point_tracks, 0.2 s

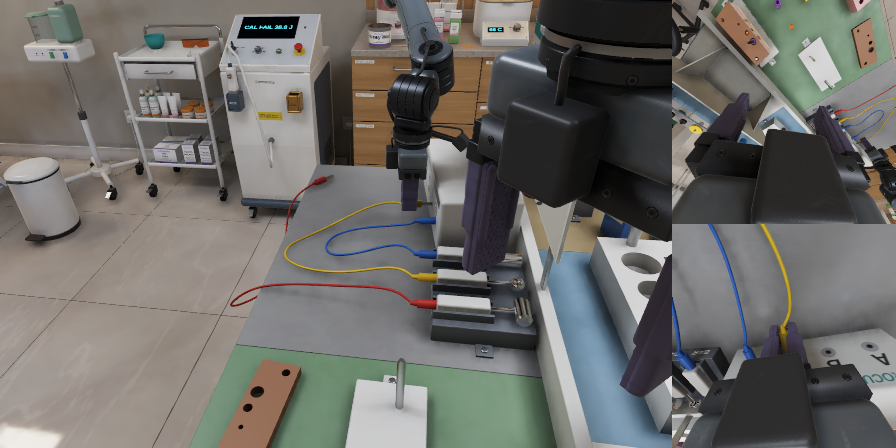R 141 -43 945, 4 83 55, 6 -55 83, 13. L 119 39 261, 4 83 55, -51 -46 73, 94. Base. Camera 540, -4 -83 -55
0: (410.9, 143.5, 0.879)
1: (408.4, 205.0, 0.932)
2: (407.4, 196.3, 0.959)
10: (619.8, 70.4, 0.194)
11: (479.1, 244.1, 0.302)
12: (663.5, 367.8, 0.219)
base: (0.000, 0.000, 0.000)

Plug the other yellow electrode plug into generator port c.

0: (411.9, 143.5, 0.879)
1: (409.4, 204.2, 0.934)
2: (408.5, 197.1, 0.956)
